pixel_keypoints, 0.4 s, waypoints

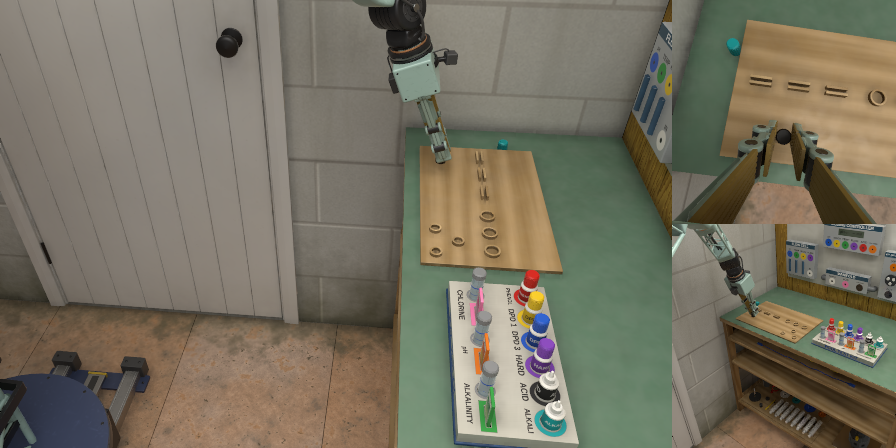R 239 -172 1381, 36 74 57, -10 64 -76, 21. Camera 821, 0 -77 -64

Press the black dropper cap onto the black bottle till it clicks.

R600296435613366433613373444
